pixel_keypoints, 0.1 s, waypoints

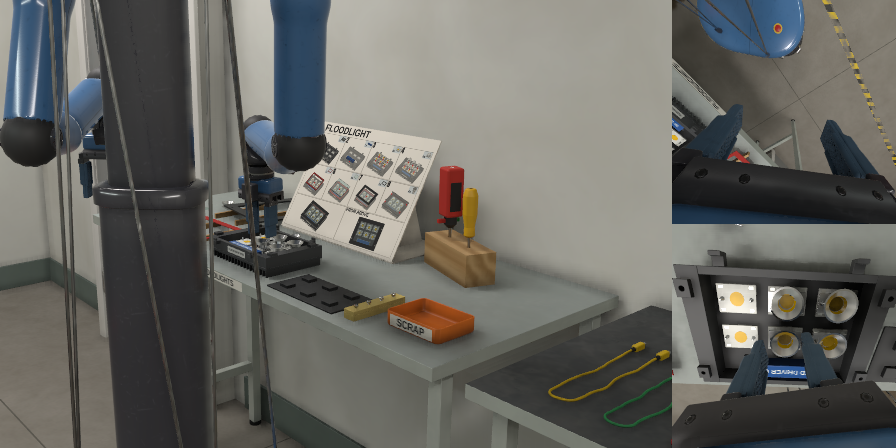R -167 14 1847, 1 96 27, 80 15 -58, 42. L -471 -67 1716, 0 97 26, -100 -3 9, 94. Base. Camera 557, 0 -97 -26

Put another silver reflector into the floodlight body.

R436416527428489526447496525 L273366500251450500303452500 B500500500
